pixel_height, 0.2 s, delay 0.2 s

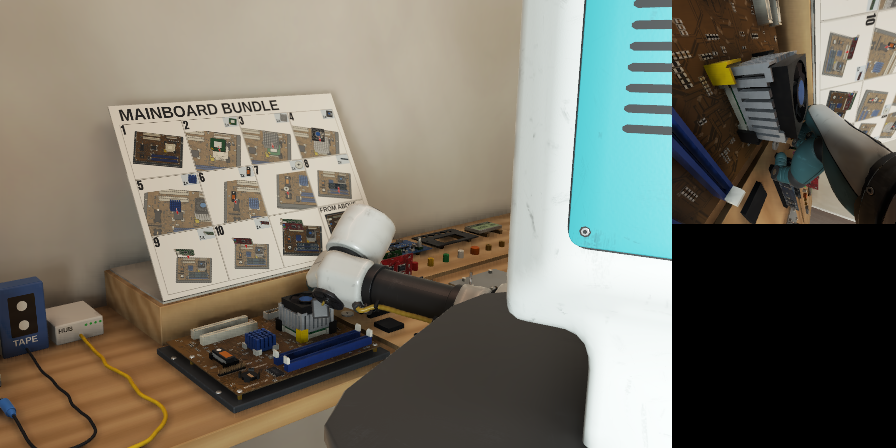R 24 413 1051, 40 76 51, -78 -1 62, 15, tips 17 25 107, 17 68 108, 6 43 74, -10 40 66, -22 39 60. Base. Camera 432, 0 26 97, 100 -1 0

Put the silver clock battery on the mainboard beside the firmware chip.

R350313008500500500501t500499499i500499500m500500499r500500500l501499500 B500500500
